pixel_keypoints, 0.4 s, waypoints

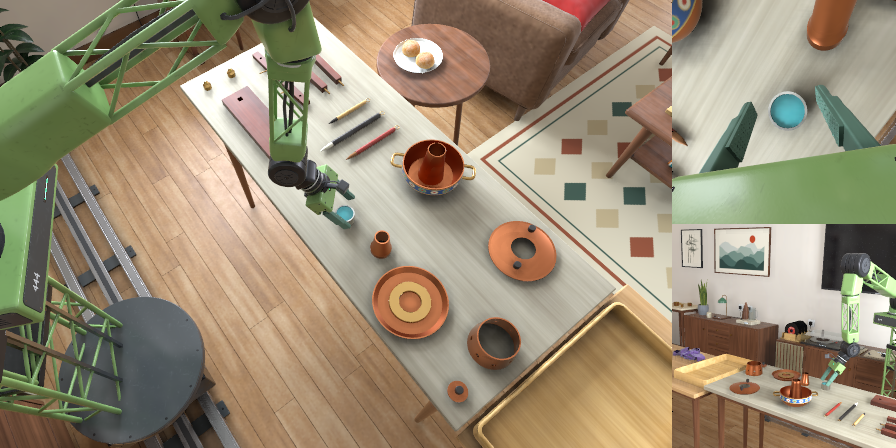R 32 -34 1227, 58 45 68, -14 88 -46, 78. Camera 1109, -3 -47 -88

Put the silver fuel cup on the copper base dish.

R483451511
